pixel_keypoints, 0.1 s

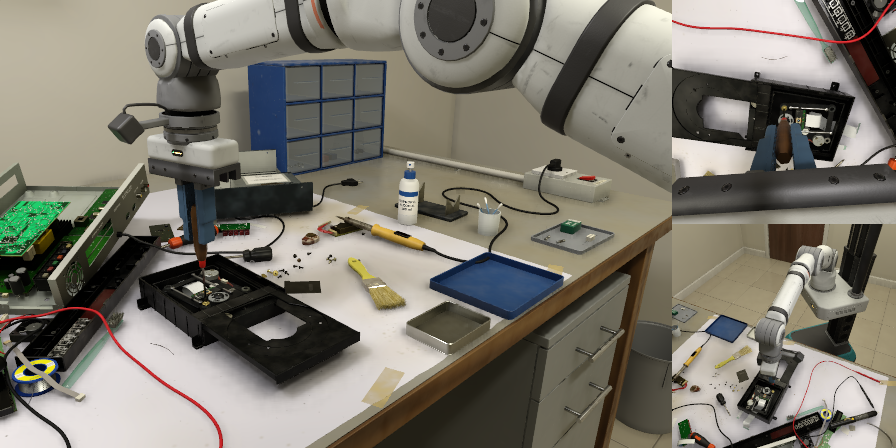R -176 10 679, -1 94 34, -85 -19 49, 15. Camera 363, 1 -94 -33

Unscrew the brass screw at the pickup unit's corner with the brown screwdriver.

R354372502364516499359506505
